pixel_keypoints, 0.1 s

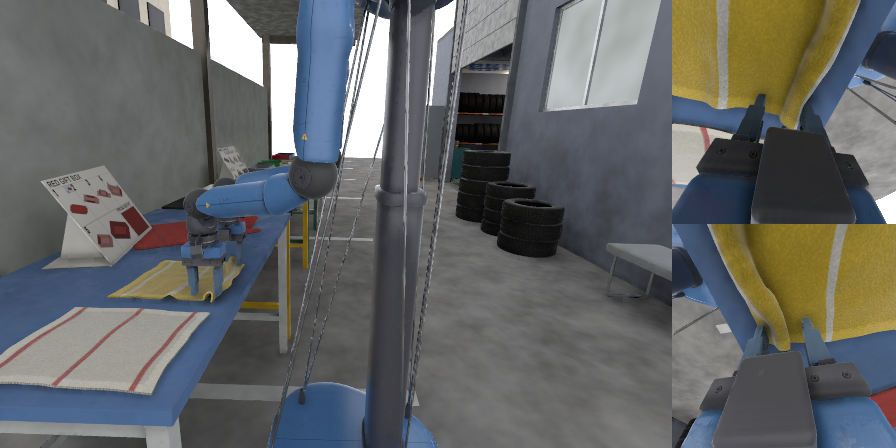R -329 115 1111, -3 97 26, -100 -3 0, 50. L -331 168 917, -3 97 26, 100 3 0, 50. Base. Camera 1232, 3 -97 -26

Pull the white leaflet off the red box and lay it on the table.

R392494498 L368525498 B500500500
